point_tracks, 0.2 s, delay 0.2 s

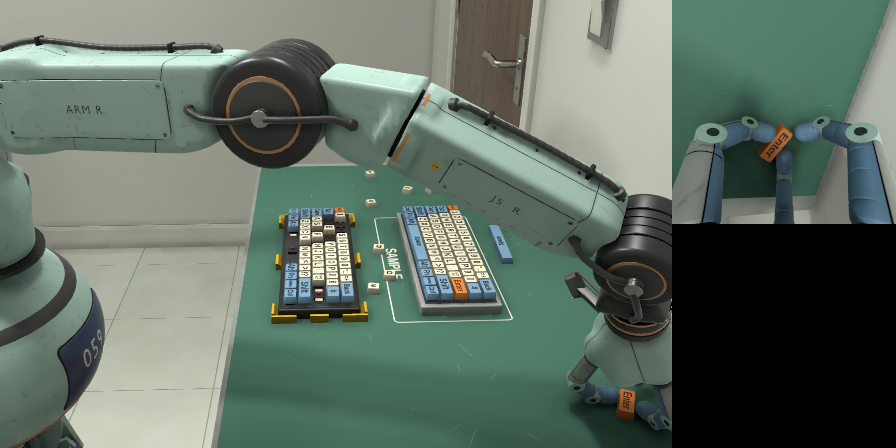R 328 194 806, 23 68 69, 97 -12 -21, 25, tips 0 -19 133, 19 11 133, -19 11 133. Base. Camera 540, 0 -90 -43
0: (633.8, 334.8, 0.723)
1: (606.8, 398.1, 0.811)
2: (649.9, 395.4, 0.801)
3: (0.000, -0.019, 0.133)
4: (0.019, 0.011, 0.133)
5: (-0.019, 0.011, 0.133)
base: (0.000, 0.000, 0.000)

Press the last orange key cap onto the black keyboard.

0: (633.5, 334.9, 0.724)
1: (608.7, 398.0, 0.811)
2: (647.2, 395.6, 0.803)
3: (0.000, -0.018, 0.132)
4: (0.016, 0.009, 0.132)
5: (-0.016, 0.009, 0.132)
